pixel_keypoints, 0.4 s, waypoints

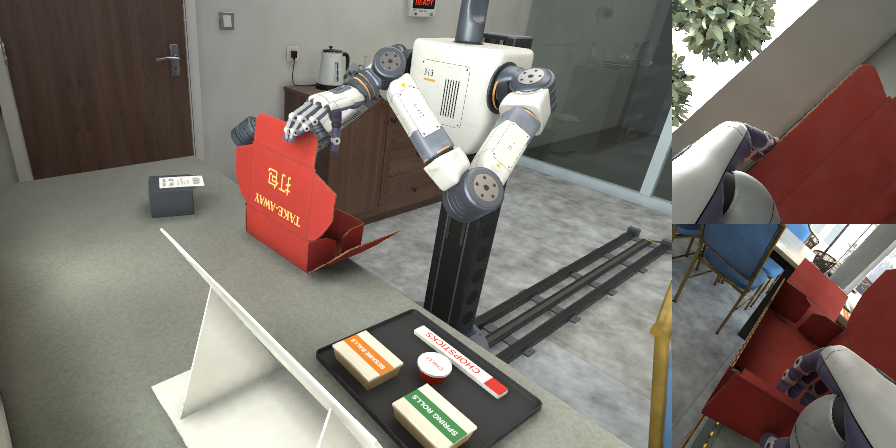R -143 -35 1248, 5 95 32, 64 22 -74, 45, tips 15 19 124, 21 77 125, 4 80 125, -13 76 122, -28 75 109. L -52 -175 1010, -35 90 27, 81 15 56, 96, tips 15 13 123, 21 -104 125, 4 -106 125, -12 -107 122, -28 -104 102. Base. Camera 1366, 6 -90 -44

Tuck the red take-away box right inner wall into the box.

R441416502440479495449484511t501525493i500486497m500493498r500496499l500500500 L494294500t500500500i500497499m500501500r500501500l500500500 B500500500
